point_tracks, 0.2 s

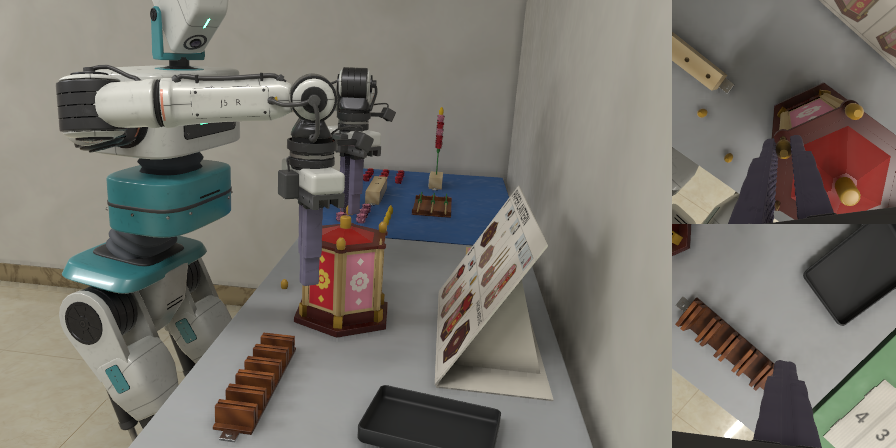R -39 76 934, -3 96 28, 40 27 -88, 0. L 30 -36 1352, -3 96 28, 60 24 -76, 15. Base. Camera 559, 3 -96 -28
0: (310.0, 195.6, 0.900)
1: (305.8, 272.4, 0.942)
2: (310.8, 277.1, 0.925)
10: (351.3, 150.2, 1.319)
11: (354.2, 207.8, 1.339)
12: (344.0, 204.2, 1.366)
base: (0.000, 0.000, 0.000)

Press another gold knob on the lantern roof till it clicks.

0: (310.0, 195.6, 0.900)
1: (305.8, 272.5, 0.942)
2: (310.7, 277.1, 0.925)
10: (351.2, 154.5, 1.321)
11: (351.8, 211.1, 1.347)
12: (346.0, 209.0, 1.362)
